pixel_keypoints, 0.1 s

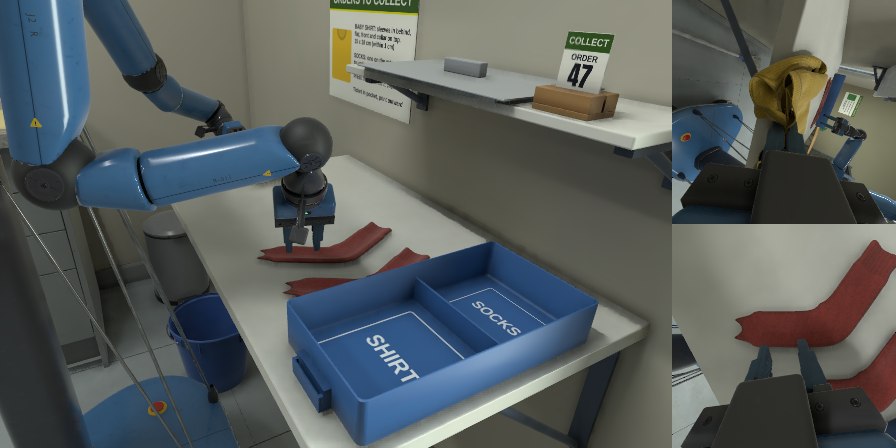R -58 31 815, -7 63 78, 99 -6 15, 37. L -242 -174 1299, 56 72 -42, 30 -65 -70, 7. Base. Camera 1257, 1 -90 -44

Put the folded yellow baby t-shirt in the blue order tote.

L393362496414400500412408496 B500500500
